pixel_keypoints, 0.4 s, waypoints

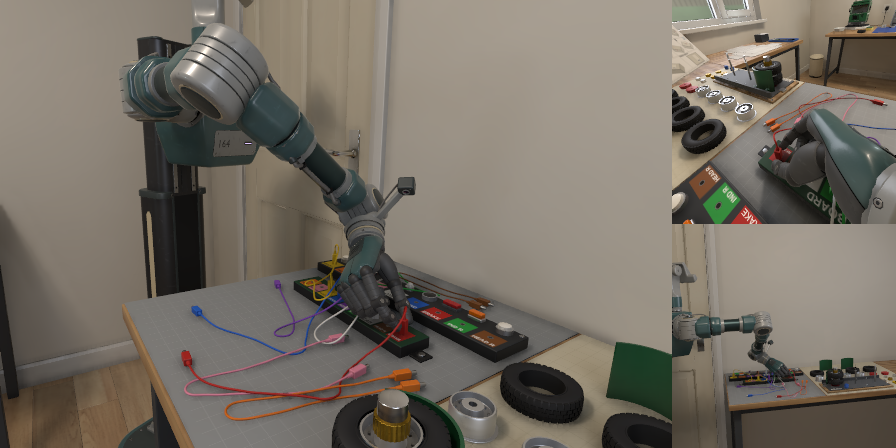R 90 133 596, 49 82 -28, -59 8 -80, 8, tips 15 30 125, 15 63 125, 6 44 71, -10 40 65, -22 39 58. Base. Camera 293, 3 -98 -21

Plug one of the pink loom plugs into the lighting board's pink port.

R512514506558616503549622509t500500500i500499500m500500502r500500501l500500501 B500500500
